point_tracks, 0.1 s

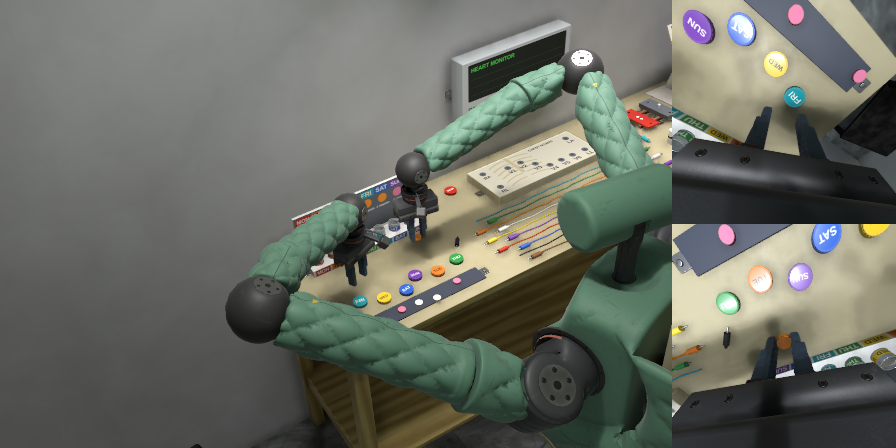R 220 28 1897, 13 79 60, -94 29 -18, 20. L 56 133 1799, 12 79 61, -61 54 -58, 35. Base. Camera 1279, -12 -79 -61
0: (413.9, 197.1, 1.826)
1: (423.3, 231.2, 1.901)
2: (409.8, 235.5, 1.894)
10: (351.9, 238.8, 1.726)
11: (350.4, 281.3, 1.783)
12: (363.2, 268.8, 1.815)
base: (0.000, 0.000, 0.000)

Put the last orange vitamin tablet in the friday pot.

0: (396.9, 191.5, 1.857)
1: (405.8, 225.0, 1.934)
2: (394.2, 229.3, 1.925)
10: (349.9, 253.2, 1.686)
11: (349.6, 296.6, 1.742)
12: (360.4, 282.8, 1.776)
